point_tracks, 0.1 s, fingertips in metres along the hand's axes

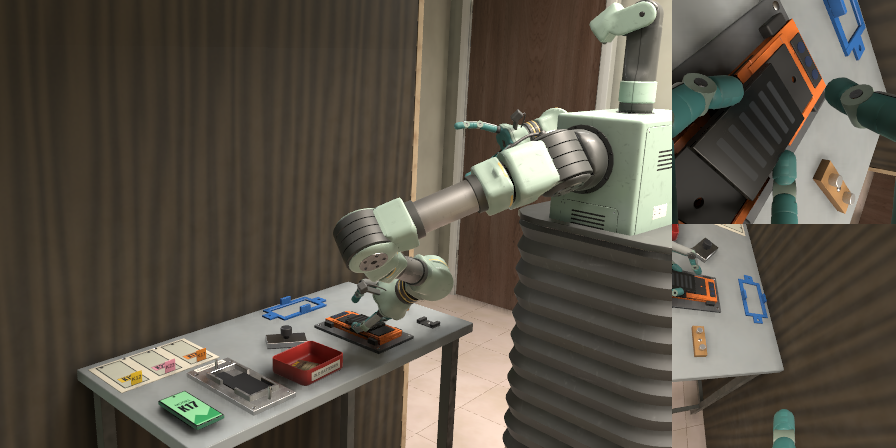R 340 -171 1735, -93 36 -13, -27 -37 89, 142, tips 0 -82 147, 71 41 147, -71 41 147. L 64 208 1610, -57 41 71, -41 -89 18, 60, tips 0 37 147, 33 -18 146, -34 -19 147. Camera 648, 1 -97 -25
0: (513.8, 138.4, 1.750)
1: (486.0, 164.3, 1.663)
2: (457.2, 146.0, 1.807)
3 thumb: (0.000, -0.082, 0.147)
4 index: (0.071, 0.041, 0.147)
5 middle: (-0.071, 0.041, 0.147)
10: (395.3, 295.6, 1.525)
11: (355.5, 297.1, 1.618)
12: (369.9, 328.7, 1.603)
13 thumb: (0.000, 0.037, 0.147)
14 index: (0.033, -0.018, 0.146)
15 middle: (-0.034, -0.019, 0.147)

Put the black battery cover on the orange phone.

0: (513.8, 138.5, 1.751)
1: (486.0, 164.3, 1.663)
2: (457.2, 146.0, 1.807)
10: (396.3, 295.7, 1.527)
11: (357.8, 300.3, 1.619)
12: (369.5, 325.9, 1.607)
14 index: (0.019, -0.017, 0.144)
15 middle: (-0.019, -0.016, 0.143)
